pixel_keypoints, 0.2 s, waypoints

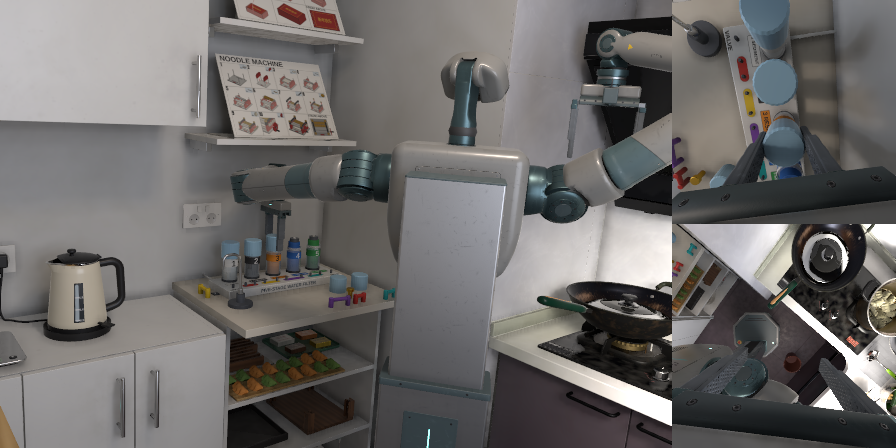R 642 -166 1471, -6 98 19, 93 13 -33, 128. L -222 77 2179, -6 98 20, -63 -19 76, 59. Base. Camera 651, 6 -98 -19

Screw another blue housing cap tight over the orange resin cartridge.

R769322500 L440483500439529501438535499 B500500500
